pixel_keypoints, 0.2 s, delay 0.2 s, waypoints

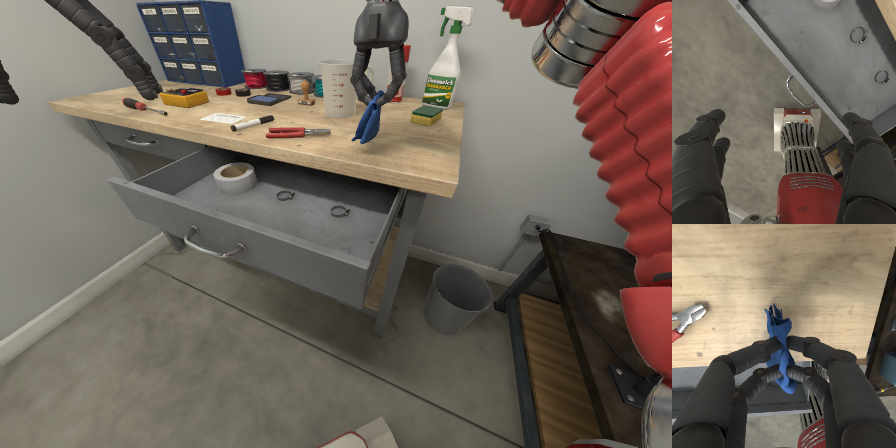R 87 -261 482, 5 76 65, 91 23 -34, 0, tips 18 -8 143, 18 9 143, -18 9 143, -18 -8 143. L -306 -158 268, 0 75 66, 93 -24 27, 126, tips 18 74 147, 18 -74 147, -18 -74 147, -18 74 147. Camera 1130, 0 -75 -66

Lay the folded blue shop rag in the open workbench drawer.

R521197364509321394515323400t500521487i500468479m500469480r500531480 L138099498312292499159306499
